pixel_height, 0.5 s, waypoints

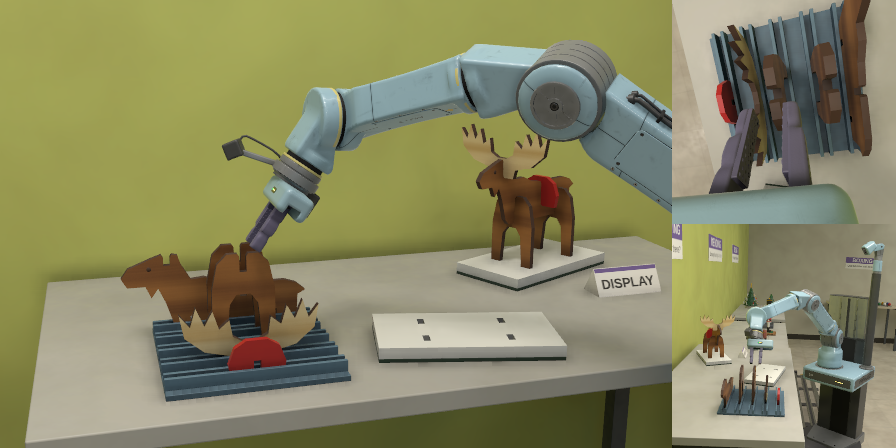R -111 309 1182, -56 82 -15, -26 -1 96, 22. Base. Camera 478, 0 24 97, 100 0 0

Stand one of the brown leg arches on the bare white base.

R239279111499500500500 B500500500
